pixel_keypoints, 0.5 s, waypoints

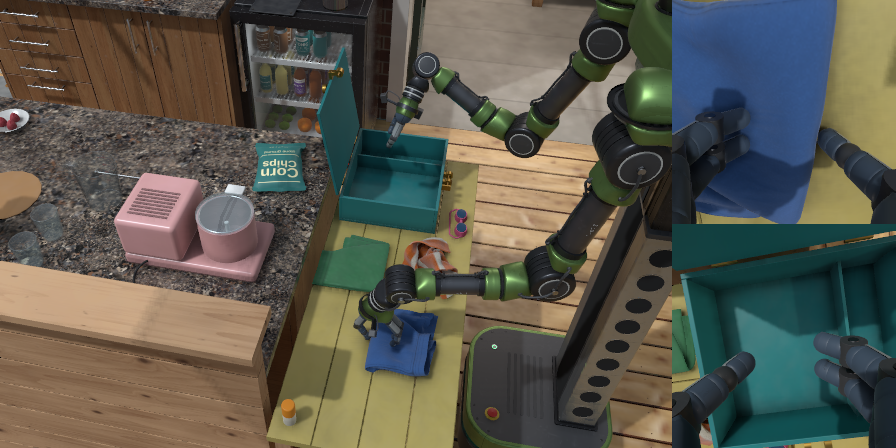R 171 -262 1985, -30 62 73, 27 -68 69, 45, tips 0 -31 146, 12 31 147, -12 31 147. L 117 297 1730, 14 71 69, -96 -8 28, 52, tips 0 35 145, 12 -34 146, -12 -34 146. Base. Camera 1472, -1 -70 -72

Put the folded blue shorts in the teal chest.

R570325500553378502557361499t500500500i500500500m500500500 L539626502531666501555670502t500501500i500500500m500500500
